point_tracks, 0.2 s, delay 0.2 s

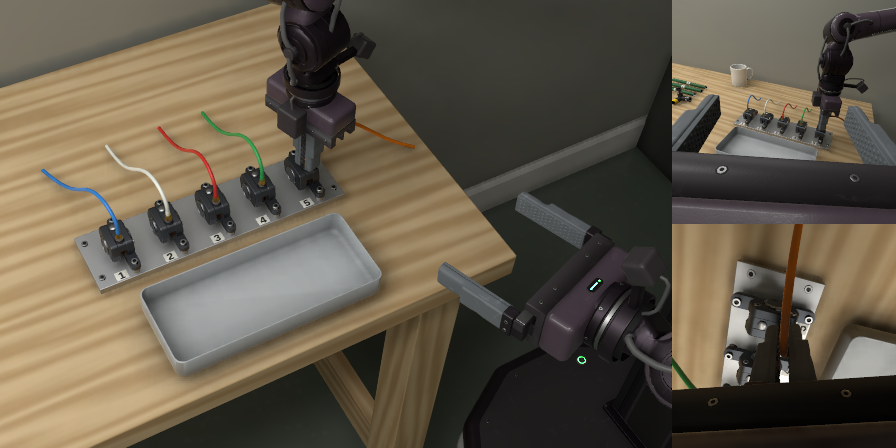R -37 -87 1376, -6 63 78, 76 53 -38, 7. L 143 16 966, -74 -50 45, 67 -54 51, 110. Camera 1084, 5 -63 -78
0: (310.1, 90.0, 1.283)
1: (299.1, 151.3, 1.381)
2: (314.2, 161.7, 1.371)
10: (601.8, 310.2, 0.913)
11: (531.1, 202.8, 1.000)
12: (447.0, 280.1, 0.933)

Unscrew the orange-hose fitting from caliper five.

0: (310.1, 90.2, 1.283)
1: (298.8, 157.0, 1.375)
2: (313.9, 156.1, 1.377)
10: (601.8, 310.4, 0.913)
11: (531.1, 203.0, 1.000)
12: (447.0, 280.2, 0.933)
